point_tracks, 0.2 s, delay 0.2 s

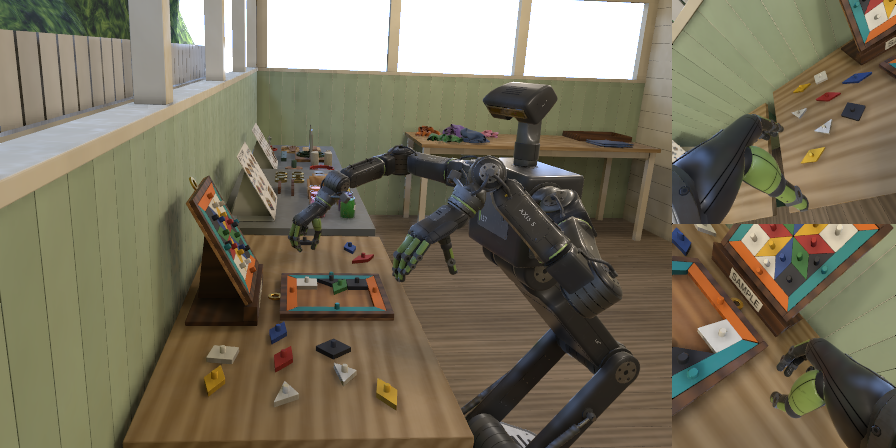R -93 70 1880, -4 97 26, -91 7 -41, 31, tips 15 24 124, 24 70 125, 7 69 125, -10 40 66, -21 39 60. L 177 92 1190, -3 96 27, 97 -4 25, 96, tips 15 12 123, 21 -106 124, 4 -106 125, -13 -107 122, -28 -104 102. Base. Camera 666, 3 -96 -27
0: (306.3, 208.1, 1.849)
1: (312.8, 244.7, 1.891)
2: (297.6, 246.2, 1.870)
3: (0.015, 0.024, 0.124)
4: (0.024, 0.070, 0.125)
5: (0.007, 0.069, 0.125)
6: (-0.010, 0.040, 0.066)
7: (-0.021, 0.039, 0.060)
10: (429.1, 211.1, 1.157)
11: (451.6, 268.1, 1.204)
12: (397.0, 271.4, 1.176)
13: (0.015, 0.012, 0.123)
14: (0.021, -0.106, 0.124)
15: (0.004, -0.106, 0.125)
16: (-0.013, -0.107, 0.122)
17: (-0.028, -0.104, 0.102)
base: (0.000, 0.000, 0.000)

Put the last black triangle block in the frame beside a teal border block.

0: (305.2, 199.9, 1.952)
1: (312.0, 235.1, 1.989)
2: (296.7, 235.6, 1.978)
10: (429.0, 211.1, 1.157)
11: (451.5, 268.0, 1.204)
12: (396.9, 271.4, 1.176)
